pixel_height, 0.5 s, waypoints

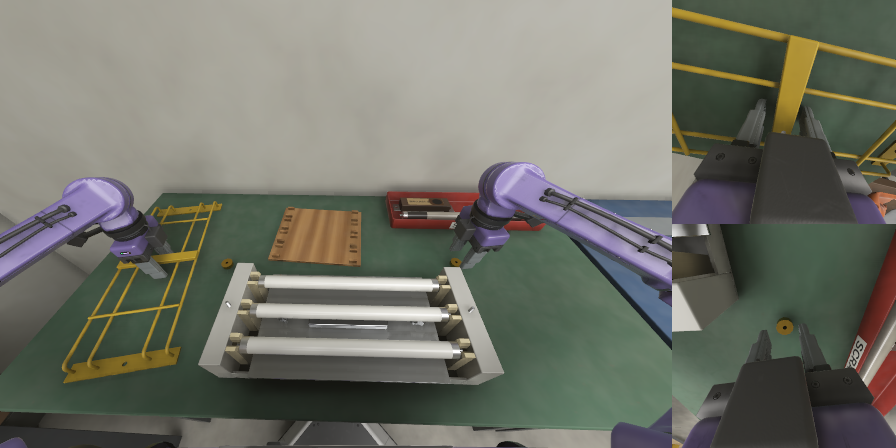R 305 447 329, 0 100 1, -12 -1 99, 42. L -431 476 324, -1 100 0, 16 0 -99, 50. Base. Head 0 46. Camera 489, 0 72 70, 100 0 0

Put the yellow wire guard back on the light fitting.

R461254042 L162262015500500500469 B500500500 E500500
